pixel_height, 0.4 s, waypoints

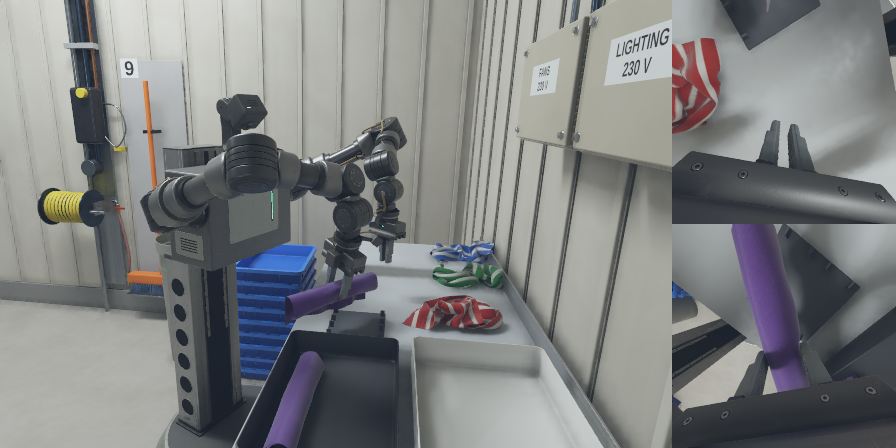R 8 430 1011, -17 97 19, 63 26 -73, 44. L 159 431 1250, 0 100 0, -65 0 76, 13. Base. Camera 558, 0 25 97, 100 -1 0

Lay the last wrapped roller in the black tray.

R336287129500500500494 L385257127500500500500 B500500529
